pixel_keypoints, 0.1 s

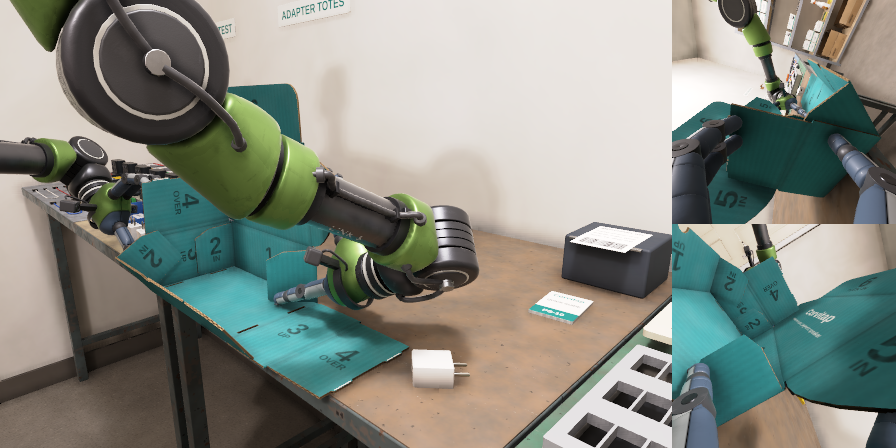R -50 26 696, -62 -30 73, 37 -93 -7, 126, tips 0 -89 139, 12 104 128, -12 102 129. L -298 -9 778, 82 16 -56, -10 99 13, 94, tips 0 58 145, 12 -53 147, -12 -53 147. Base. Camera 299, -3 -97 -26

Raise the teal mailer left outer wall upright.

R517580500447602504480461498t500481480i500501499m500501499 L256471469291554469318442502t500512499i500491500m500491500 B500500500
